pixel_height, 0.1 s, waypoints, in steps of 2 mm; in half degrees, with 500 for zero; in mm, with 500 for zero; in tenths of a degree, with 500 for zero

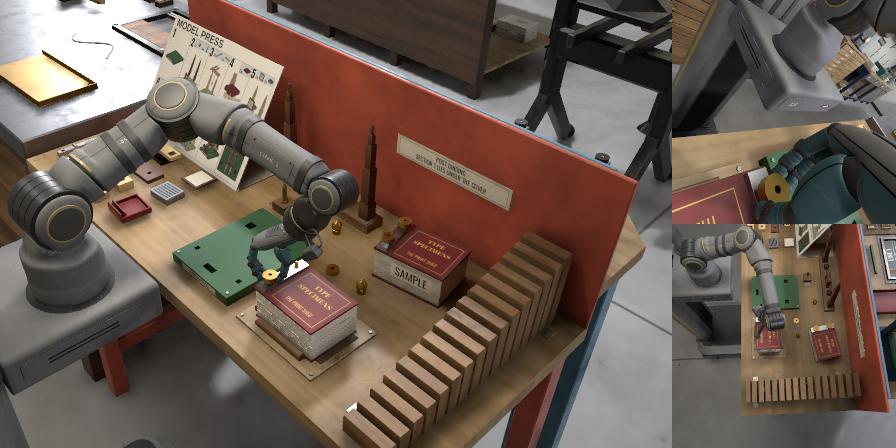R -94 784 893, 0 100 0, -96 0 27, 20, tips 14 23 104, 18 56 105, 3 54 105. Base. Camera 1765, 2 60 80, 100 -3 0

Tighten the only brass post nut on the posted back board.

R270274490500424500504t500497500i500502500m500503500 B500500500
